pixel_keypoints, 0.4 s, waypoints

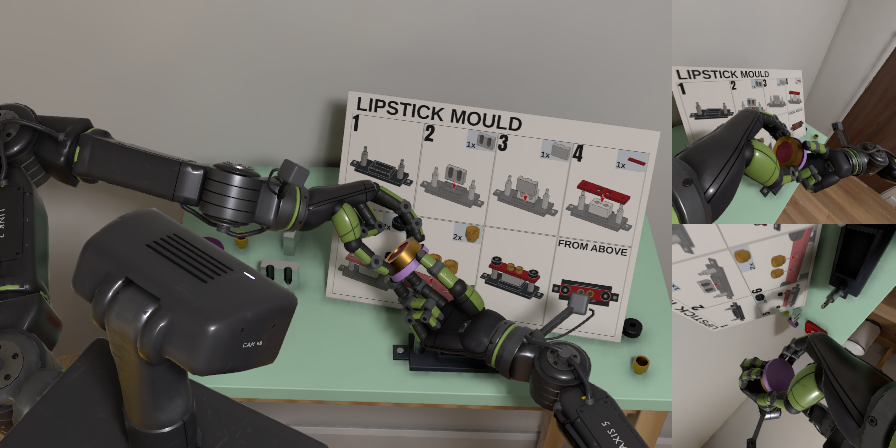R 94 53 1304, -69 -71 -11, -38 24 89, 50, tips 17 14 125, 23 79 125, 6 78 125, -10 43 56, -22 42 51. L 78 33 1297, 69 71 14, -56 65 -52, 44, tips 14 -17 124, 25 -75 125, 7 -78 125, -11 -43 56, -22 -42 51. Base. Camera 1152, 2 -71 -70

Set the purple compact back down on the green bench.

R640663500586554503564569497t500499500i500501500m500501500r500500500l501500500 L495434500551558504572519497t495481496i499510498m500511497r501500501l501501500 B500500500
